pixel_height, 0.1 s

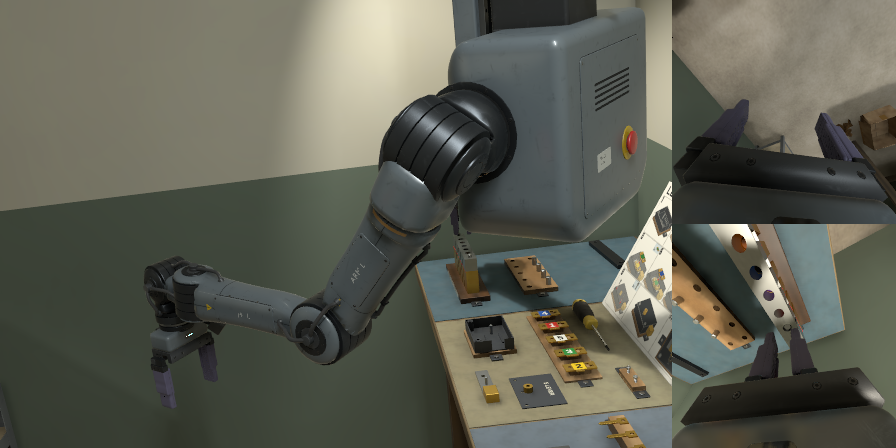R 237 649 1953, 5 98 19, -97 0 25, 21. L -349 682 1333, 0 100 0, -59 0 -81, 94. Camera 777, -4 29 96, 99 12 0

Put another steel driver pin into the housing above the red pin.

R474224131496505501500 L189386094500500500500
